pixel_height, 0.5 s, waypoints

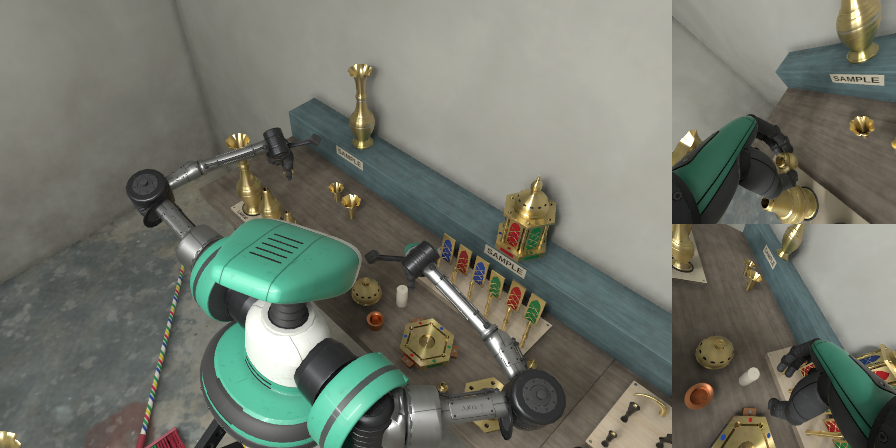R 118 1035 788, 0 100 0, 15 0 99, 39, tips 15 20 125, 24 74 126, 6 74 125, -10 40 66, -21 39 60. L -207 1010 1174, 1 100 3, 18 3 -98, 23, tips 15 -26 124, 24 -63 125, 6 -64 125, -10 -42 56, -22 -42 51. Base. Camera 1208, -5 73 69, 100 7 0

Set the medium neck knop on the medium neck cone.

R411275172500500500499t500499500i500500500m500500500r500500499l500500500 L269176204502535500485t501488498i499506499m500506498r500500500l500500500
